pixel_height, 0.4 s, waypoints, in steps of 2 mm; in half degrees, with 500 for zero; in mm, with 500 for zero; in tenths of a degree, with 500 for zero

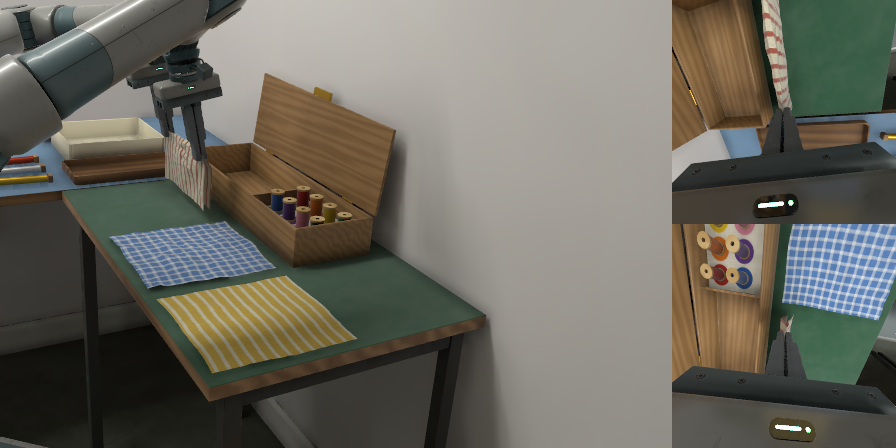R -255 476 1538, 16 98 10, -84 19 -51, 2. L -356 476 1702, 16 98 10, -84 18 -51, 2. Base. Camera 1382, 3 37 93, 100 -8 0

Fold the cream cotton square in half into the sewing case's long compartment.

R221152452501500498501 L188128453501500498501 B500500500
